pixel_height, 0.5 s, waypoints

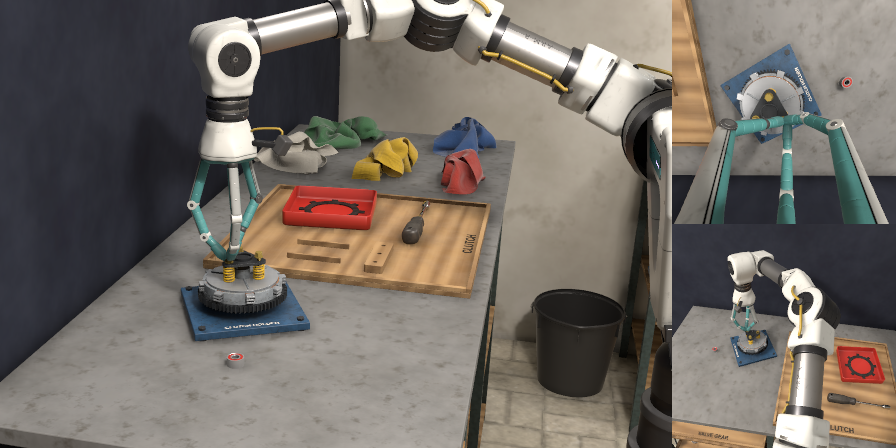R -147 502 1269, -1 100 -1, -67 -1 -74, 0, tips 0 -6 197, 6 1 198, -2 7 198. Base. Camera 609, 1 34 94, 100 -2 0

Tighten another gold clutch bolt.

R228252105500500500518t500490503i507506502m489500502 B500501500
